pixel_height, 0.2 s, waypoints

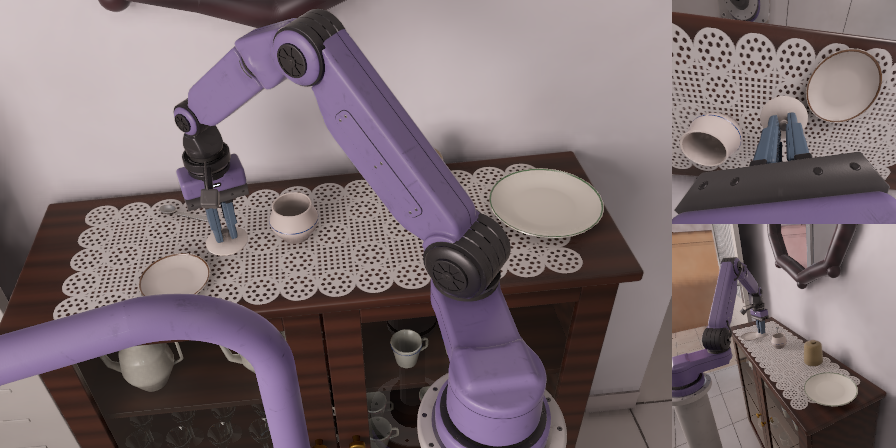R -233 704 832, 0 100 0, -94 0 -35, 12. Camera 771, -5 65 76, 100 8 0

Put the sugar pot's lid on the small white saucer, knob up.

R197239069500500500488
